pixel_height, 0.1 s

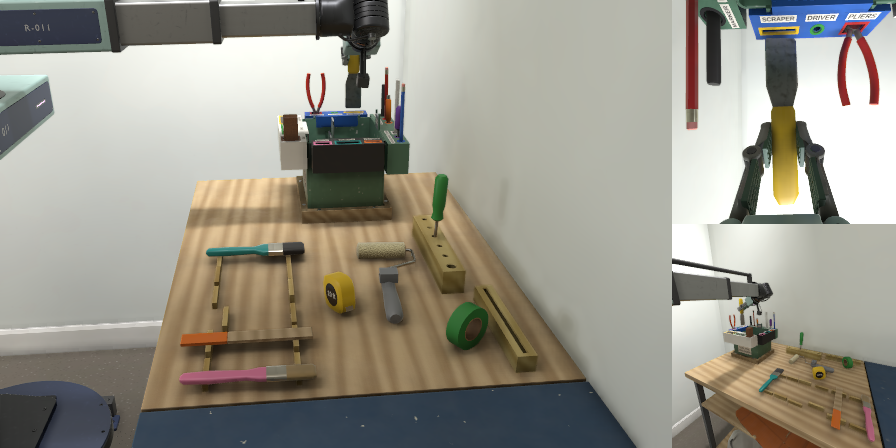R 40 260 1497, -11 50 86, -99 0 -13, 24. Base. Camera 560, 0 41 91, 100 0 0

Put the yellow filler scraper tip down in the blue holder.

R354058297500500500476
